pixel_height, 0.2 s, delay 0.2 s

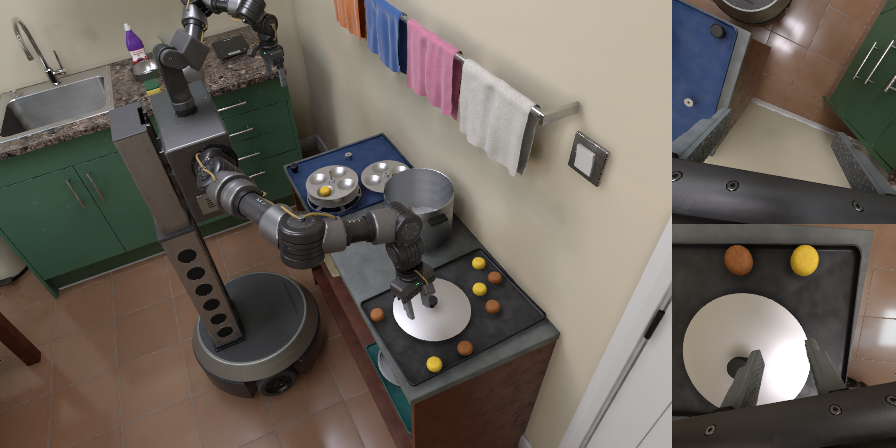R 85 1077 768, 12 98 -15, -78 0 -63, 46. L -338 876 1740, 0 100 0, -53 0 85, 110. Base. Camera 1184, -9 69 72, 99 12 0

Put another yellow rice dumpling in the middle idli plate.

R433345086498519499500 L276076308 B500500500
